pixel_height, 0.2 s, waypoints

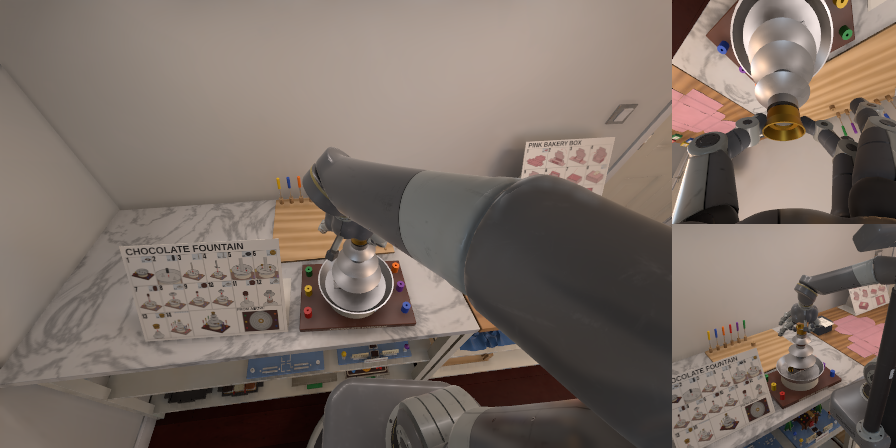R 60 472 431, 21 88 42, -85 -4 52, 38, tips 0 -32 174, 30 95 176, 0 29 177, -30 96 176. Base. Camera 782, 0 71 70, 100 0 0

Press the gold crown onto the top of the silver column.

R358237295499500500485t500532488i500500500m500452476r500500499 B500500500
